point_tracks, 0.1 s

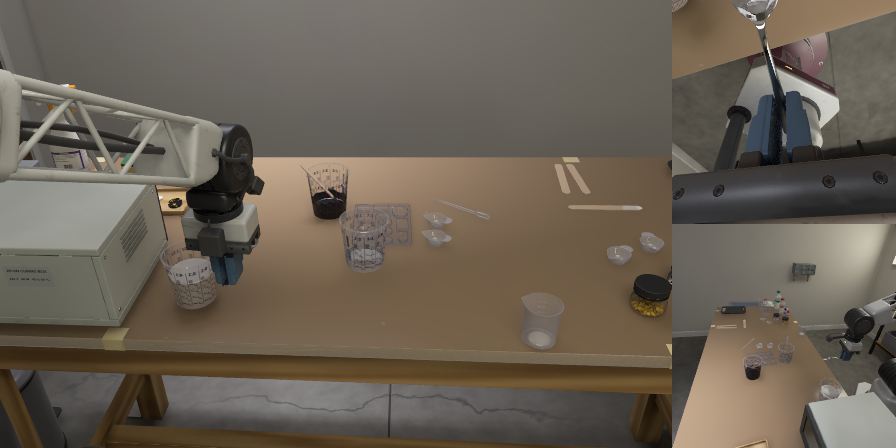R -159 70 928, 5 85 53, 98 6 -20, 8. Camera 681, -5 -85 -52
0: (216.0, 199.7, 0.865)
1: (219.2, 269.0, 0.930)
2: (237.3, 270.4, 0.925)

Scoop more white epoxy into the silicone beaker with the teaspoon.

0: (189.1, 192.8, 0.877)
1: (195.0, 263.7, 0.938)
2: (207.5, 265.0, 0.934)
